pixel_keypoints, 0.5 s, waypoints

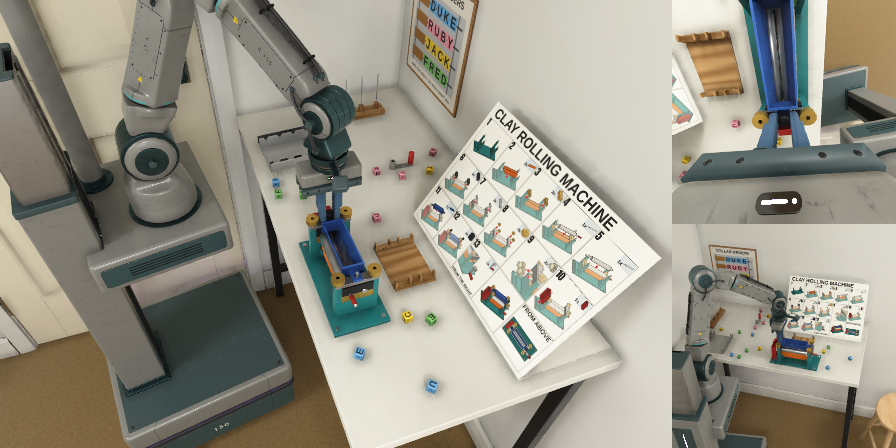R -13 -23 963, 0 70 72, -95 23 -22, 17. Camera 796, 0 -70 -72

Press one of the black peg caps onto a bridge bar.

R492408500505477502480485498
